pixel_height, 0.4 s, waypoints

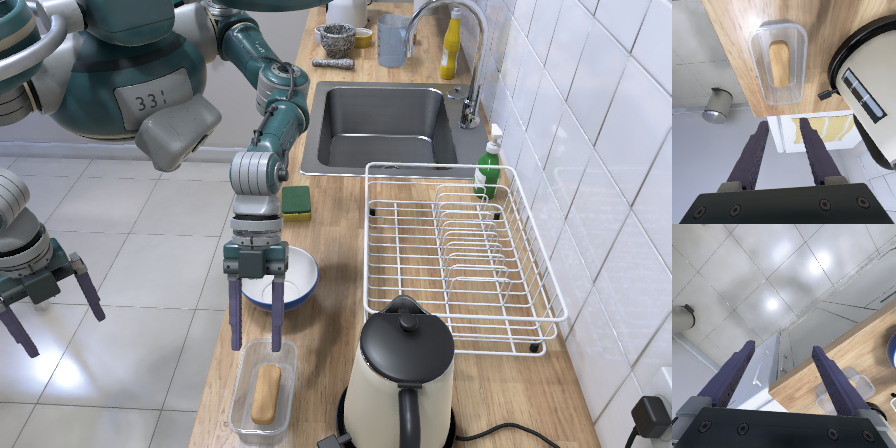R -376 566 431, 0 100 0, 74 0 67, 80. L -111 574 416, -3 84 -54, 100 0 -4, 43. Camera 742, 0 66 76, 100 0 0

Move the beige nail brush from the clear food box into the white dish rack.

R074344140 L259356132501499500500
